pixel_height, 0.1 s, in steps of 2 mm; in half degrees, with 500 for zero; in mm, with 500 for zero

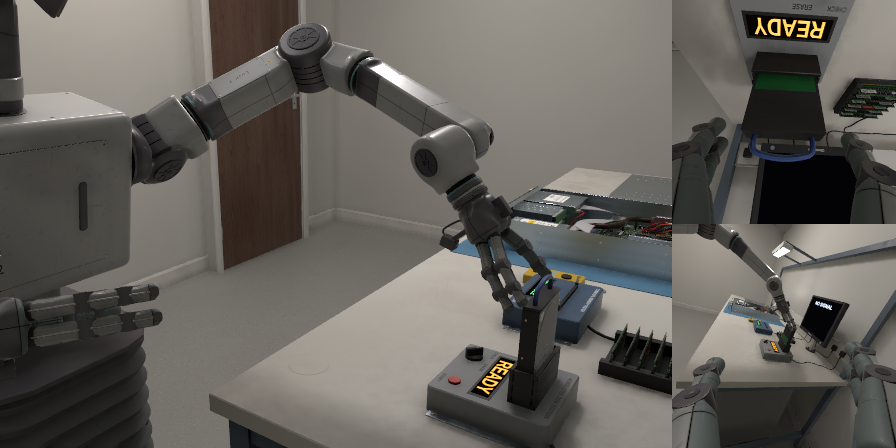R -213 257 557, 83 7 56, 54 -38 -75, 126, tips 0 -75 146, 12 74 147, -12 74 147. L 286 345 835, 53 76 -38, 57 1 82, 126, tips 0 72 146, 12 -71 147, -12 -71 147. Camera 1358, 0 29 96, 100 0 0

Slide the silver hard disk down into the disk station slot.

R121308551500500500500 L514254527500500500500t500500500i500500500m500500500
